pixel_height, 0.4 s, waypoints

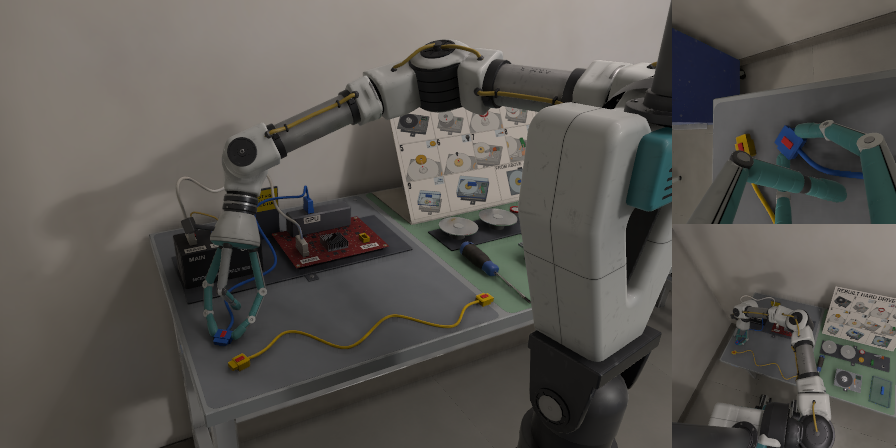R -189 583 716, -11 83 -55, 17 56 81, 50, tips 0 53 154, 18 10 201, -18 9 201. Base. Camera 607, 0 47 89, 100 -1 0

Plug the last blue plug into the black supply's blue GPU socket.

R231287088509470534485t500500500i485498496m515498496 B500500500
